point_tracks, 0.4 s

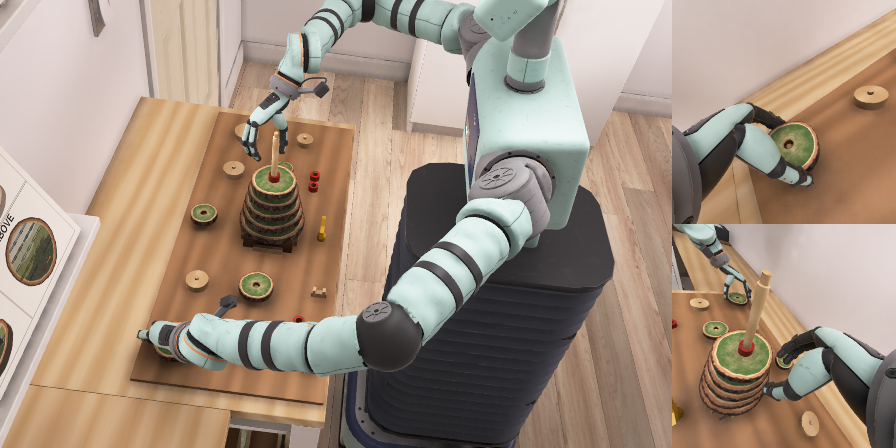R -132 -142 1372, 7 87 48, -90 26 -35, 39, tips 13 13 105, 20 65 105, 5 65 105. L -281 205 1222, -1 35 94, 97 22 -8, 75, tips 13 3 104, 18 -85 106, 4 -84 105. Base. Camera 1083, 10 -69 -72
0: (260.8, 92.0, 1.314)
1: (281.7, 147.4, 1.382)
2: (253.9, 154.1, 1.362)
3: (0.013, 0.013, 0.105)
4: (0.020, 0.065, 0.105)
5: (0.005, 0.065, 0.105)
10: (159.1, 325.2, 1.109)
11: (200.7, 346.0, 1.218)
12: (149.2, 333.3, 1.225)
13: (0.013, 0.003, 0.104)
14: (0.018, -0.085, 0.106)
15: (0.004, -0.084, 0.105)
base: (0.000, 0.000, 0.000)

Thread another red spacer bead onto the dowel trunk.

0: (269.7, 90.1, 1.361)
1: (289.6, 143.5, 1.430)
2: (263.0, 150.4, 1.408)
4: (0.020, 0.064, 0.105)
10: (161.2, 311.0, 1.097)
11: (198.8, 332.1, 1.207)
12: (155.3, 320.9, 1.213)
13: (0.013, -0.001, 0.106)
14: (0.018, -0.082, 0.106)
15: (0.004, -0.083, 0.105)
